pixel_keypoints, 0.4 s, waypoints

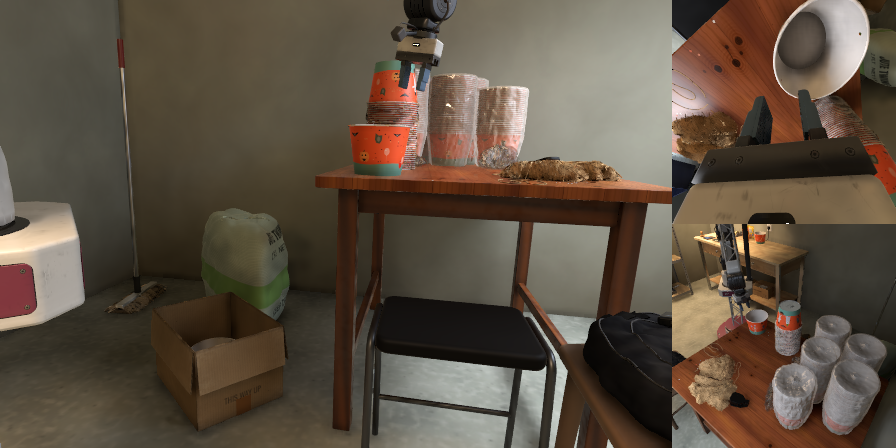R 187 -342 1029, -17 95 27, -85 -28 45, 35. Camera 802, 2 -98 -19

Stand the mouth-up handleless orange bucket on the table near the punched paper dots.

done
